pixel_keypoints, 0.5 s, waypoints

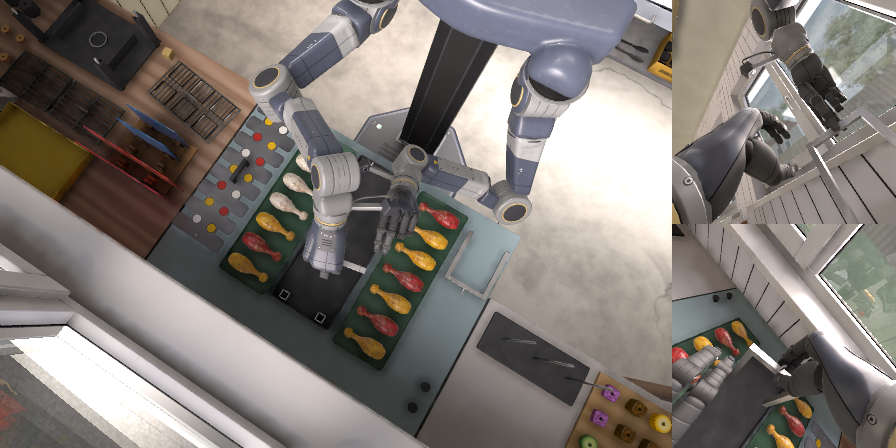R 0 70 873, 4 19 98, -20 96 -18, 6, tips 17 40 124, 21 62 127, 3 60 126, -10 40 66, -22 39 59. L 96 47 881, -27 96 -1, 7 3 100, 36, tips 15 -21 124, 24 -72 125, 6 -72 125, -9 -40 64, -21 -39 58. Base. Camera 1135, 0 -22 -98

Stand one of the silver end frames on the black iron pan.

R496538499500542499498555500t502526488i500487496m501489495r500500500l500500500 L614476440588542493587559490t500500500i500500500m500500500r500500502l500500501 B500500500
